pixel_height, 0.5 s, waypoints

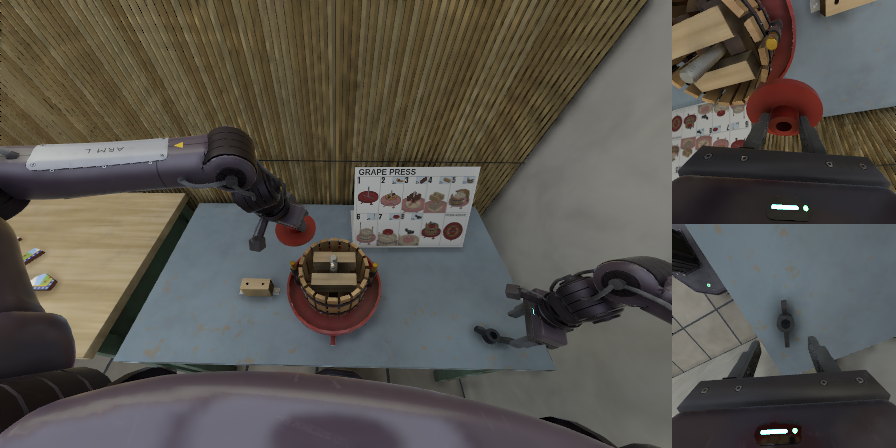R 456 611 147, 0 100 0, 38 0 92, 66. L -112 466 370, 14 92 36, -93 0 37, 41. Base. Camera 733, 0 78 62, 100 0 0

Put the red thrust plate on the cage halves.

R515328121 L332248276499524500490
